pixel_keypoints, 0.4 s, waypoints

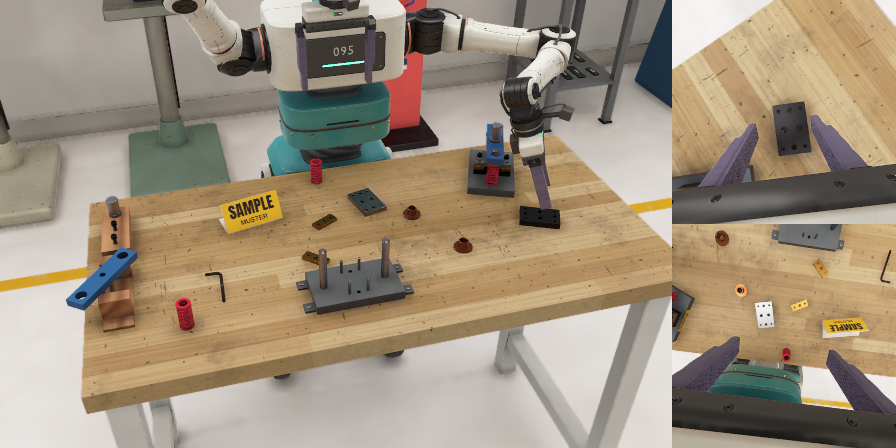R 1 -305 1498, 2 80 59, -97 15 -18, 128. L 475 -72 1608, 35 79 51, -20 59 -78, 78. Base. Camera 976, -1 -80 -59

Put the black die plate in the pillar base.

R499203500 L694401503706484502704448502 B500500500
